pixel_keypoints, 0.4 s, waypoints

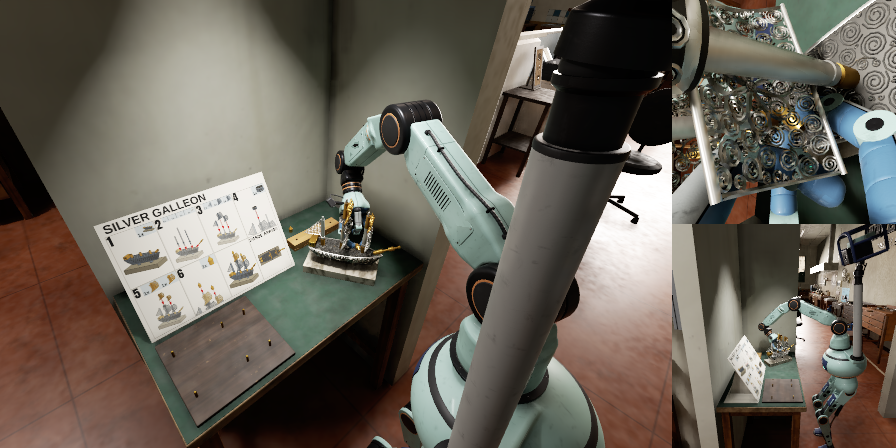R 65 55 956, 10 98 -20, -15 21 96, 26, tips 0 28 102, 15 9 147, -15 9 146. Base. Camera 705, 5 -80 -60

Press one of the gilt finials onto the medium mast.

R517469498523526503520529495t500500500i496498500m504498500
